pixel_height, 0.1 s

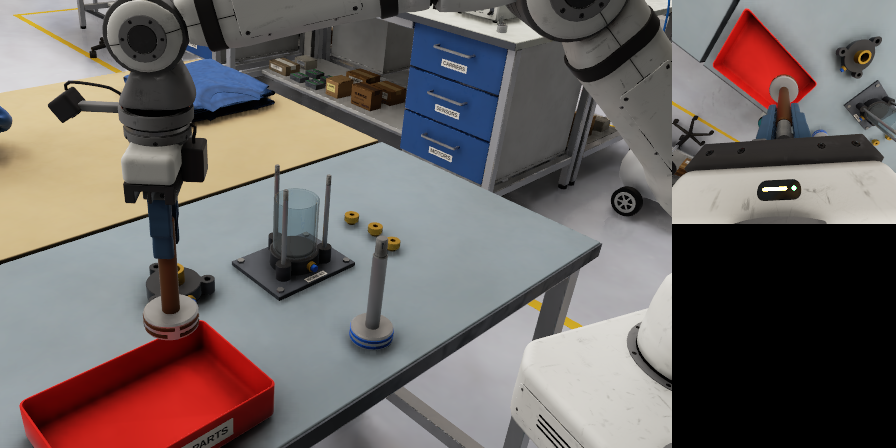R -156 382 609, 0 100 1, -3 -1 100, 20. Camera 611, 3 50 87, 100 -7 0

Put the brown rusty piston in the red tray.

R149279198500493500481
